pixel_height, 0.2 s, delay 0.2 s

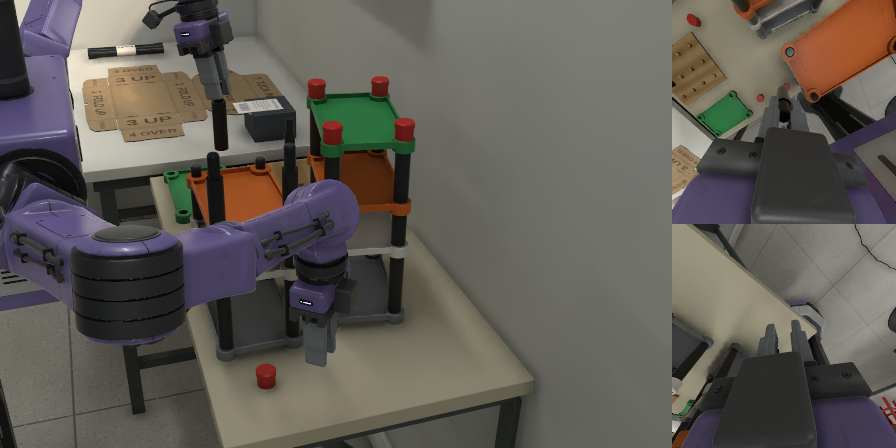R -13 670 855, 0 100 0, -36 0 -93, 22. L -196 457 1289, 19 98 -8, -43 1 -90, 17. Base. Camera 821, 1 49 87, 100 -1 0

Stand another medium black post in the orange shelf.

R320348151500500500500 L190091382499508500483 B500500500
